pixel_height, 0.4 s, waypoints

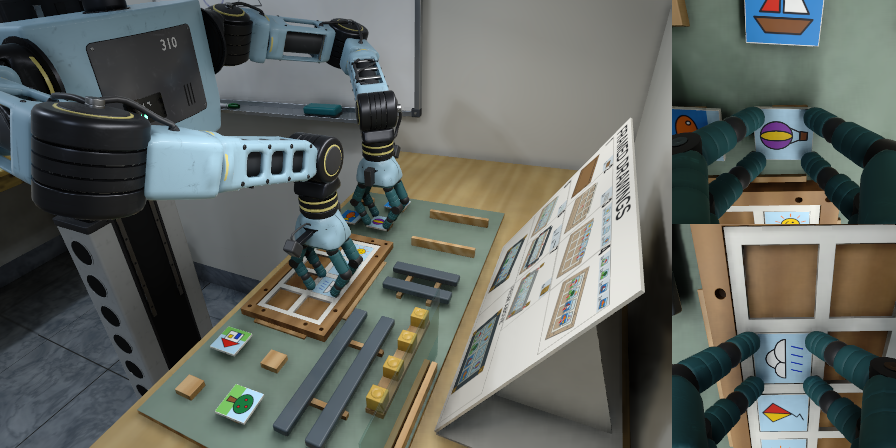R -53 457 597, 0 100 0, -88 0 48, 30, tips 19 -24 130, 19 22 131, -19 22 131, -19 -23 131. L 53 455 794, 0 100 1, 87 0 -50, 26, tips 19 21 131, 19 -21 131, -19 -21 131, -19 21 131. Base. Camera 492, -4 50 86, 100 9 0

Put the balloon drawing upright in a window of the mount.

R304277066500499500505t500499500i500503500m500503500r500497500 L380215038500500500485t500491497i500514495m500514495r500486495 B500500500
